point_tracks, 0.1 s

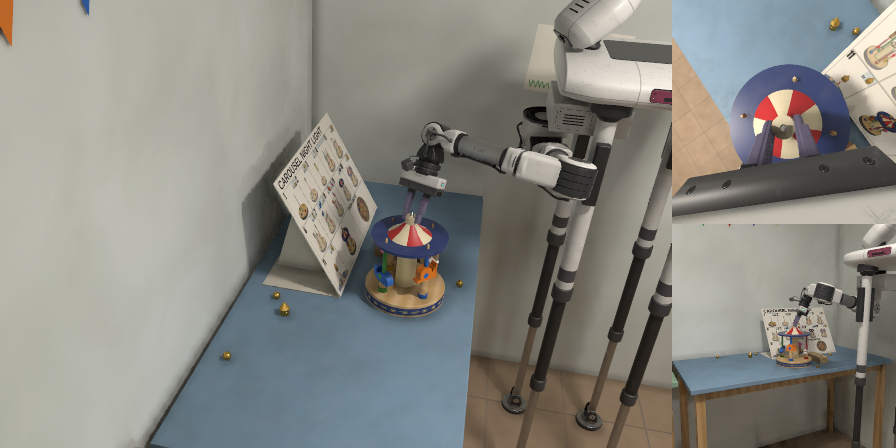R 202 -19 1728, -28 95 17, -81 -32 49, 27. Base. Camera 1912, 3 -86 -51
0: (424.3, 172.7, 1.708)
1: (418.6, 218.8, 1.716)
2: (403.2, 213.2, 1.740)
base: (0.000, 0.000, 0.000)

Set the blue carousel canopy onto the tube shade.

0: (424.3, 173.1, 1.708)
1: (421.0, 220.0, 1.713)
2: (400.8, 212.6, 1.744)
